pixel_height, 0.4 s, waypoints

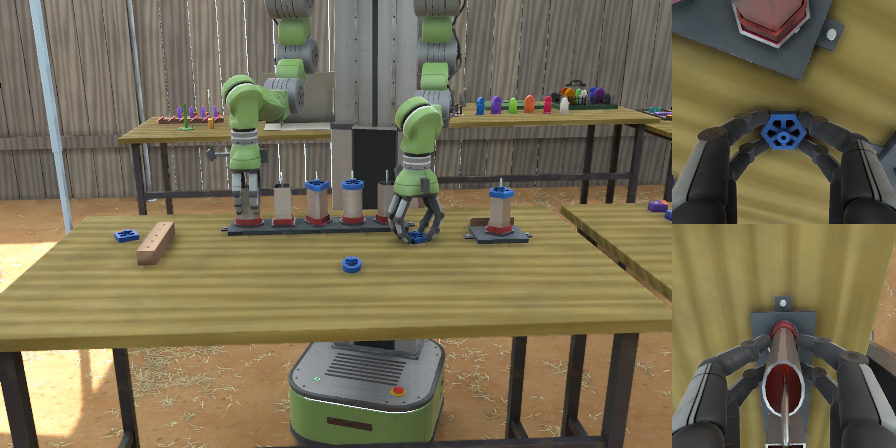R -212 421 1443, -1 100 0, -4 0 100, 26, tips 19 -21 146, 18 21 146, -18 21 146, -18 -21 145. L 167 463 1349, 0 100 0, 94 0 35, 32, tips 19 23 147, 18 -25 147, -18 -25 147, -18 25 147. Base. Camera 478, 0 31 95, 100 2 0

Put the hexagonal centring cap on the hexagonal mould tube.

R240182112500497500530t499485501i500515501m500515501r500485501 L414224036500500500481t500476490i500534485m500535485r500466485 B500500500
